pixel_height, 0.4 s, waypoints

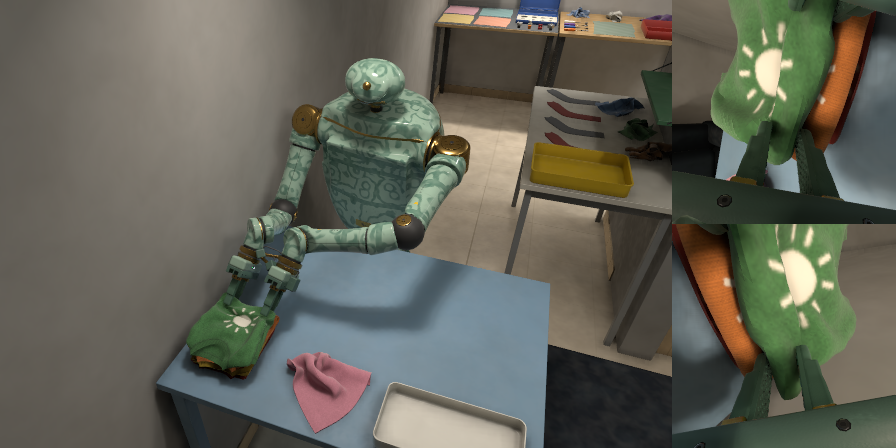R -305 985 968, -39 70 -60, -25 -70 -67, 24. L -199 984 925, -42 70 -58, 25 70 66, 24. Base. Camera 1072, -1 60 80, 100 2 0

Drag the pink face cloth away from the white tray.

R237287098501500500500 L274298099501499499500 B500500500
